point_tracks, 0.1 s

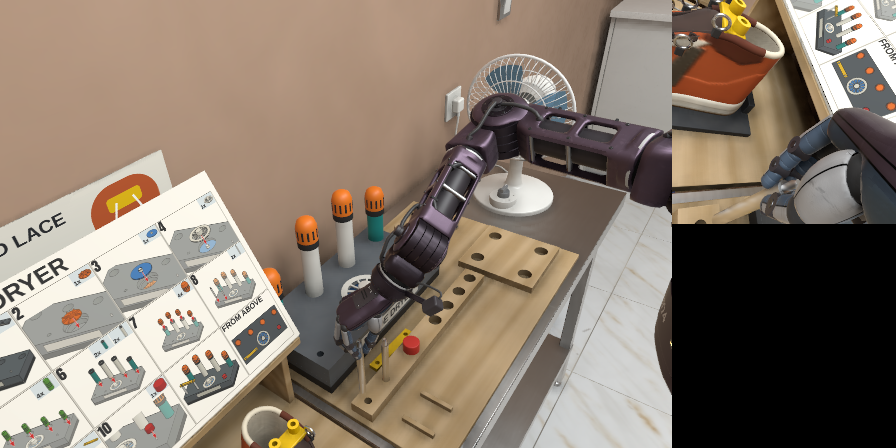R 39 199 829, 5 82 57, -98 16 -14, 3, tips 12 31 105, 21 45 105, 5 48 105, -8 34 48, -18 34 44. Base. Camera 794, -8 -82 -57
0: (357.4, 291.5, 0.761)
1: (366.4, 346.7, 0.831)
2: (352.2, 349.5, 0.828)
3: (0.012, 0.031, 0.105)
4: (0.021, 0.045, 0.105)
5: (0.005, 0.048, 0.105)
6: (-0.008, 0.034, 0.048)
7: (-0.018, 0.034, 0.044)
base: (0.000, 0.000, 0.000)

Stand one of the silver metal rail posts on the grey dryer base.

0: (352.0, 274.1, 0.760)
1: (356.0, 331.0, 0.830)
2: (343.5, 331.8, 0.829)
3: (0.014, 0.043, 0.100)
4: (0.018, 0.039, 0.103)
5: (0.005, 0.043, 0.103)
6: (-0.009, 0.035, 0.048)
7: (-0.017, 0.034, 0.044)
